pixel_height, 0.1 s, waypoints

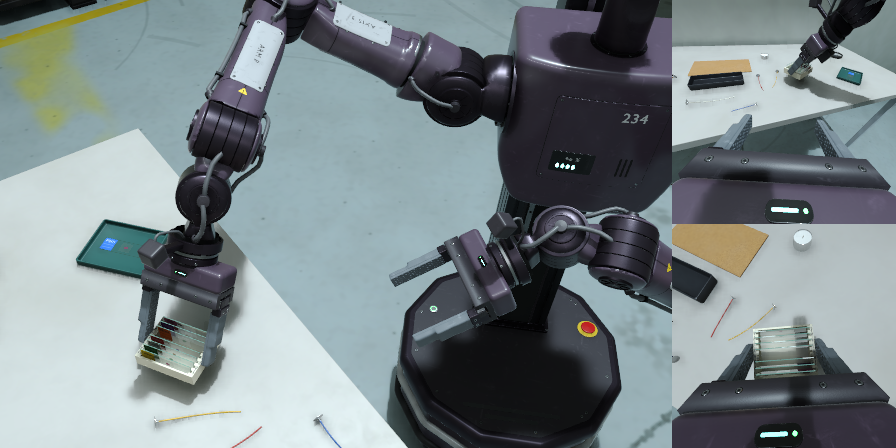R -199 773 534, -21 84 -50, -92 0 38, 85. L 108 723 561, -89 41 -22, -24 0 97, 90. Camera 826, 1 71 70, 100 -1 0

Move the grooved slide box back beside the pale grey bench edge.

R155340053500519501496 L410305103500501500500
